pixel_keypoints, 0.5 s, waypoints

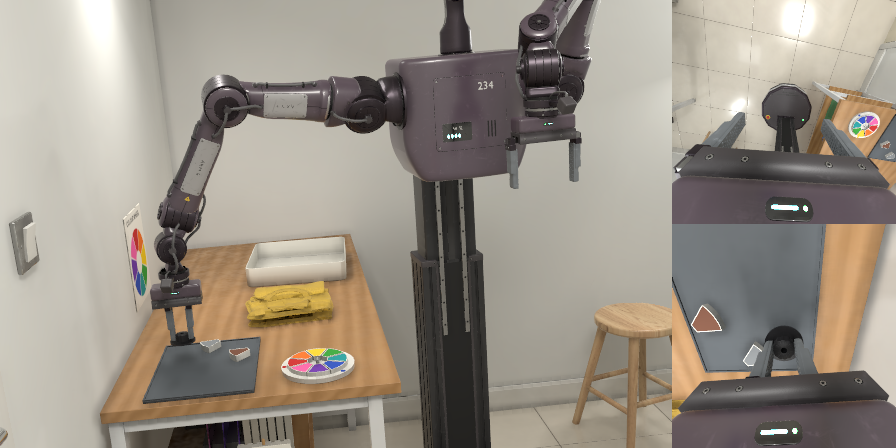R -355 253 1770, 8 97 23, -99 10 -10, 29. L 398 -87 1467, 8 97 23, -98 12 -14, 110. Base. Camera 678, -8 -97 -22

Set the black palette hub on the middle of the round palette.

R386588478400659483384667472 L704337500673436500737425500 B500500500
